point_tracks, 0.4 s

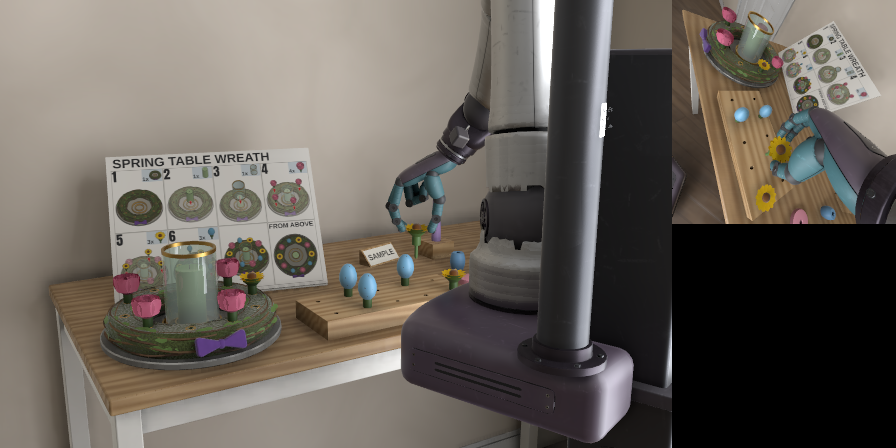R 143 1 1309, 1 97 23, -95 -7 31, 37, tips 15 20 124, 24 71 125, 6 72 125, -10 41 57, -22 41 52. Base. Camera 1273, -1 -97 -23
0: (416.5, 156.8, 1.281)
1: (431.1, 224.8, 1.300)
2: (399.8, 222.7, 1.318)
3: (0.015, 0.020, 0.124)
4: (0.024, 0.071, 0.125)
5: (0.006, 0.072, 0.125)
6: (-0.010, 0.041, 0.057)
7: (-0.022, 0.041, 0.052)
base: (0.000, 0.000, 0.000)

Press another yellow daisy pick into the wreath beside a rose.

0: (359.1, 140.6, 1.280)
1: (371.2, 208.1, 1.305)
2: (347.6, 207.8, 1.311)
3: (0.017, 0.042, 0.119)
4: (0.023, 0.061, 0.123)
5: (0.006, 0.060, 0.121)
6: (-0.010, 0.042, 0.056)
7: (-0.021, 0.041, 0.052)
